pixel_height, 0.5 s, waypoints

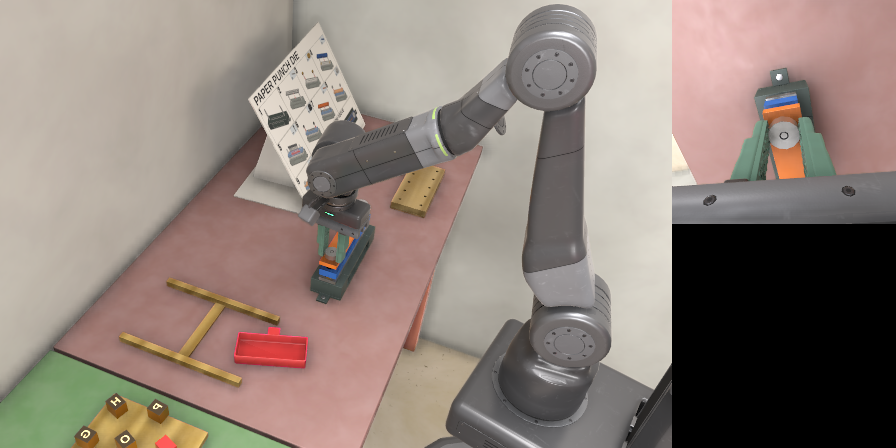R 50 807 869, 0 100 0, -89 0 46, 25. Base. Camera 908, 5 65 76, 100 -7 0

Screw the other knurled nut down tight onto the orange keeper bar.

R331251100500620500475 B500500500
